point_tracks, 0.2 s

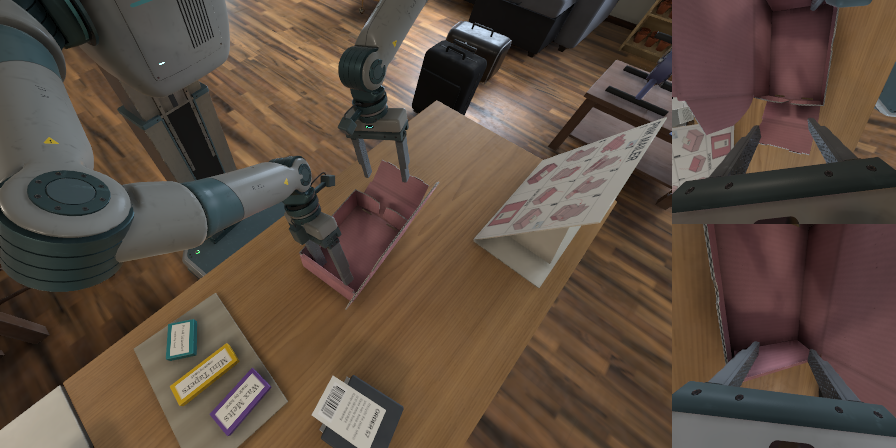R -6 106 731, 32 76 57, 62 29 -73, 90. L 122 -124 762, 28 62 73, -85 -18 49, 87. Base. Camera 740, 2 -53 -85
0: (314.0, 230.2, 0.663)
1: (318.9, 259.6, 0.772)
2: (347.7, 278.1, 0.691)
10: (375.7, 131.3, 0.674)
11: (365.2, 170.2, 0.788)
12: (406.2, 174.7, 0.736)
base: (0.000, 0.000, 0.000)

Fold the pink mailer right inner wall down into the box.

0: (313.4, 235.1, 0.671)
1: (316.0, 261.7, 0.782)
2: (344.3, 281.5, 0.708)
10: (393.6, 116.2, 0.696)
11: (385.2, 157.9, 0.808)
12: (427.7, 152.2, 0.759)
